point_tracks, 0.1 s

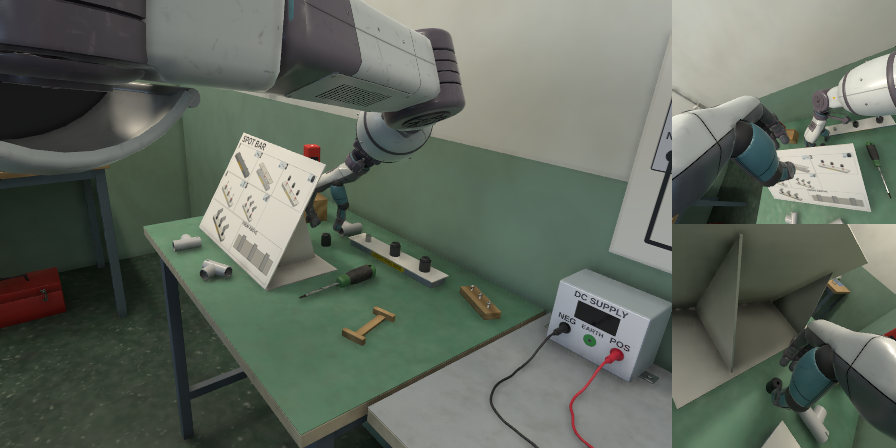R -27 -4 1182, -4 93 36, -90 -19 38, 44, tips 22 26 153, 29 90 155, 6 91 154. L -144 -325 927, -4 93 37, -51 30 -81, 35, tips 21 -31 153, 30 -86 155, 5 -86 155. Base. Camera 496, 4 -93 -37
0: (326.2, 177.6, 1.139)
1: (335.8, 223.6, 1.170)
2: (314.1, 219.1, 1.195)
3: (0.022, 0.026, 0.153)
4: (0.029, 0.090, 0.155)
5: (0.006, 0.091, 0.154)
10: (264.7, 3.3, 0.883)
11: (257.2, 67.4, 0.905)
12: (273.9, 67.0, 0.950)
13: (0.021, -0.031, 0.153)
14: (0.030, -0.086, 0.155)
15: (0.005, -0.086, 0.155)
base: (0.000, 0.000, 0.000)

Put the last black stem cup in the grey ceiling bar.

0: (326.0, 183.6, 1.145)
1: (335.5, 229.2, 1.176)
2: (314.0, 224.7, 1.200)
10: (264.9, 3.5, 0.884)
11: (257.3, 67.6, 0.905)
12: (274.1, 67.2, 0.950)
13: (0.022, -0.030, 0.153)
